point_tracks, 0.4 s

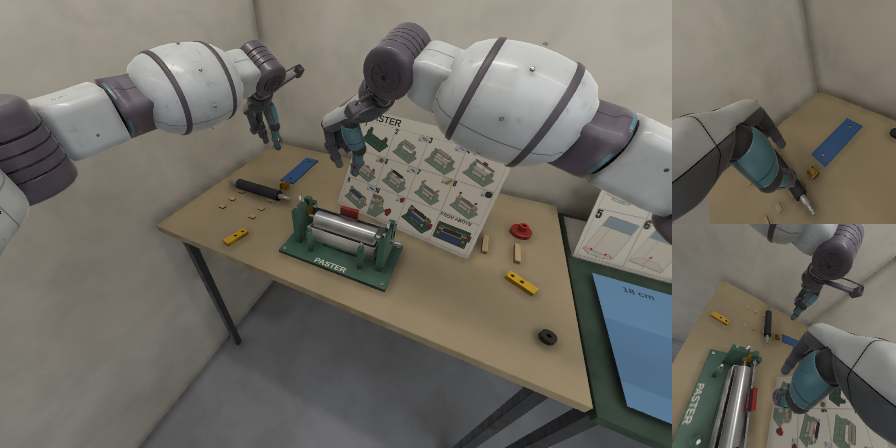R 25 -136 639, 11 69 72, -66 -49 57, 16, tips 21 33 153, 23 83 155, 9 55 88. L -197 -251 840, 14 68 72, 70 45 -56, 25, tips 21 -27 153, 22 -89 155, 8 -54 93. Base. Head 8 41. Camera 1357, 0 -75 -66
0: (341.0, 112.3, 0.553)
1: (351.3, 166.3, 0.629)
2: (340.6, 160.6, 0.649)
3: (0.021, 0.033, 0.153)
4: (0.023, 0.083, 0.155)
5: (0.009, 0.055, 0.088)
10: (255.6, 100.0, 0.754)
11: (273.7, 141.8, 0.828)
12: (265.3, 137.7, 0.853)
13: (0.021, -0.027, 0.153)
14: (0.022, -0.089, 0.155)
15: (0.008, -0.054, 0.093)
base: (0.000, 0.000, 0.000)
head: (0.140, 0.716)

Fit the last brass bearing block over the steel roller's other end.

0: (400.8, 83.9, 0.500)
1: (400.1, 148.8, 0.571)
2: (391.1, 141.4, 0.596)
4: (0.023, 0.082, 0.154)
5: (0.009, 0.055, 0.091)
10: (265.5, 127.6, 0.826)
11: (284.3, 161.1, 0.908)
12: (273.3, 159.5, 0.925)
13: (0.022, -0.027, 0.153)
14: (0.022, -0.088, 0.155)
